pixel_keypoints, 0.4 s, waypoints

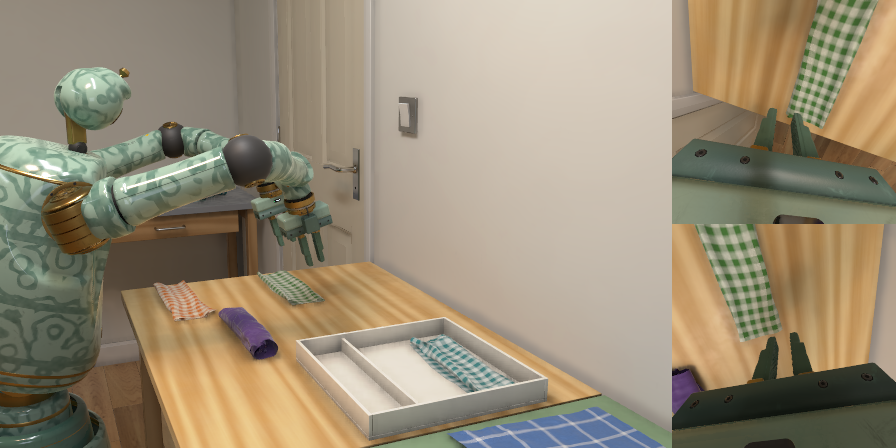R -49 78 1622, 22 91 35, 88 -34 33, 18. L -126 38 1809, 27 93 24, -88 34 -33, 22. Base. Camera 521, -1 -98 -21

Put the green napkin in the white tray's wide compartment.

R465478499470554499485545499 L436456500443526500457516500 B500508500
